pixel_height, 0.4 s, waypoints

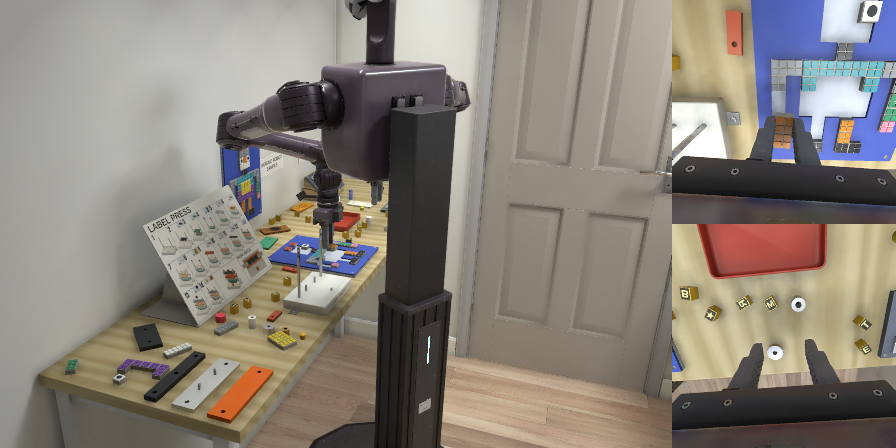R 154 656 2100, 0 100 0, 37 0 93, 47. L -22 682 1729, 0 100 -1, 43 1 90, 19. Base. Camera 766, 0 34 94, 100 -1 0

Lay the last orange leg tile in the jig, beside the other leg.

R376198111 L341244063501493500492 B500500500
